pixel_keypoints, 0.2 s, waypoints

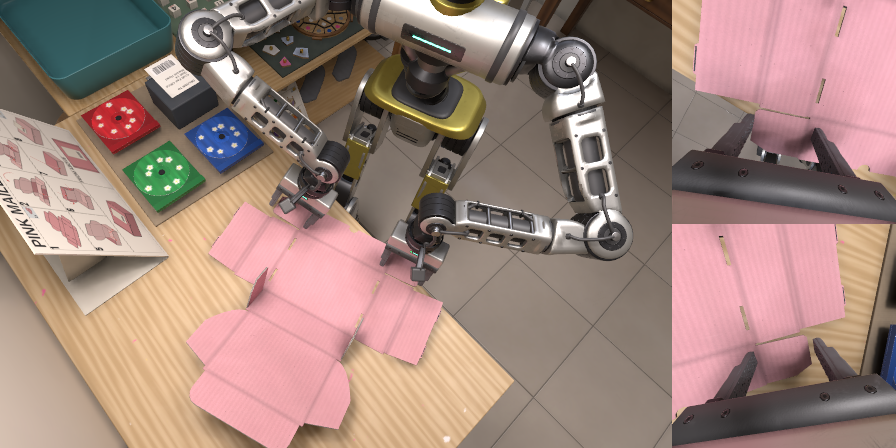R -98 -27 995, -42 41 81, -82 -56 -14, 78. L 144 98 969, -16 55 82, -89 -45 13, 79. Base. Camera 920, 7 -43 -90

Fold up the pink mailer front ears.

R470442509475503506435465515 L573518508543553509583580500 B500500500
